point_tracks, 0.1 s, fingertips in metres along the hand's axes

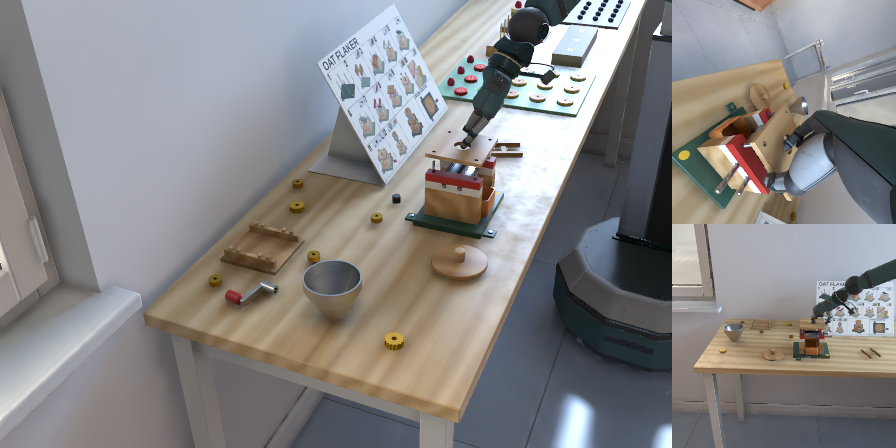R 265 -171 1521, -35 69 64, -41 50 -76, 23, tips 15 21 124, 15 72 126, 6 45 63. Base. Camera 849, -5 -84 -54
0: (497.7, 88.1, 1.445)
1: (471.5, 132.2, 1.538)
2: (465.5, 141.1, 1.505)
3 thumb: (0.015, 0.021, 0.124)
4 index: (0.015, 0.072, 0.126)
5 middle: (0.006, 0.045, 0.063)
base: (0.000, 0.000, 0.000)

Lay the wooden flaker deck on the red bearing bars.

0: (497.4, 94.6, 1.452)
1: (470.0, 139.7, 1.539)
2: (466.3, 145.4, 1.518)
3 thumb: (0.016, 0.035, 0.121)
4 index: (0.016, 0.058, 0.123)
